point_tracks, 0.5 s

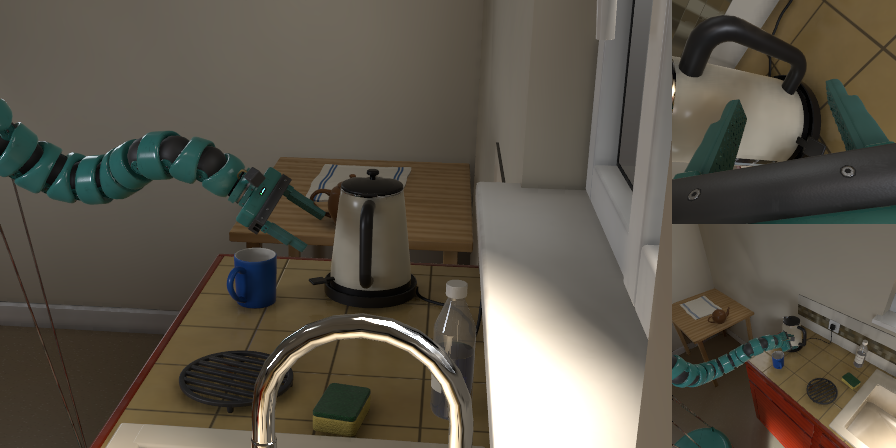R -49 9 1764, 84 54 9, -42 74 -52, 67. Camera 736, 0 -95 -32
0: (251.7, 192.0, 1.753)
1: (318.1, 210.3, 1.787)
2: (297.3, 246.0, 1.742)

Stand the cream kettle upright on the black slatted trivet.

0: (256.9, 194.1, 1.751)
1: (323.8, 213.0, 1.781)
2: (302.2, 248.2, 1.735)
